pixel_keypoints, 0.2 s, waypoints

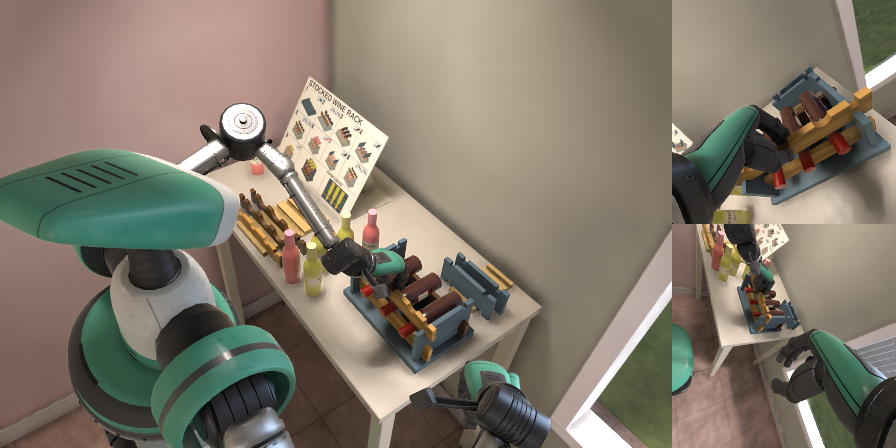R 205 287 815, -1 71 71, 18 -69 70, 25, tips 15 27 124, 24 67 125, 6 67 125, -10 40 66, -22 39 59. L 128 151 1206, 12 66 74, -82 48 -30, 6, tips 14 -37 124, 23 -58 126, 5 -57 125, -9 -41 59, -20 -38 54. Base. Camera 1093, 1 -71 -70

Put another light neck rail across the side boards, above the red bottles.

R646715500630797498630752502t500499500i500500500m500500500r500500499l500500500 L556549507551602504558596504t504475489i498513495m500512494r500501500l501500500 B500500500
